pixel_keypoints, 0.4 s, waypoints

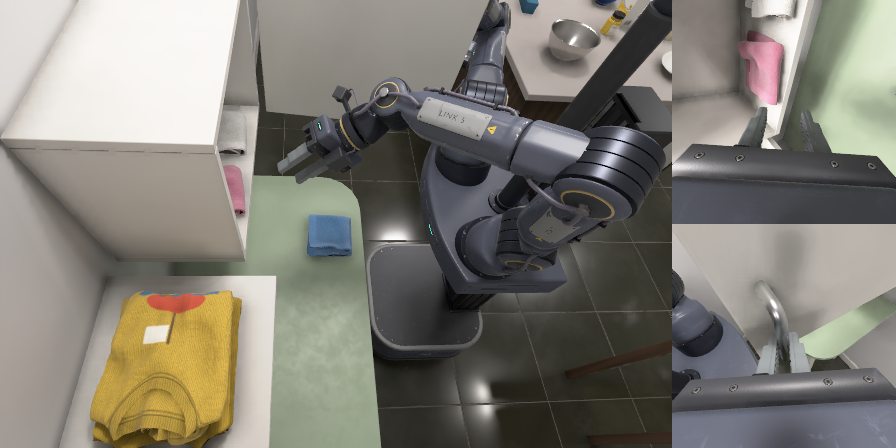R 221 -326 881, -45 89 9, -87 -46 18, 12. L -81 -99 707, -80 44 41, 55 29 78, 41. Base. Camera 1735, 9 -51 -85

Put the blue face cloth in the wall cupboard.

R616222500596295501588290498 L512377576485443581466441585 B500500500
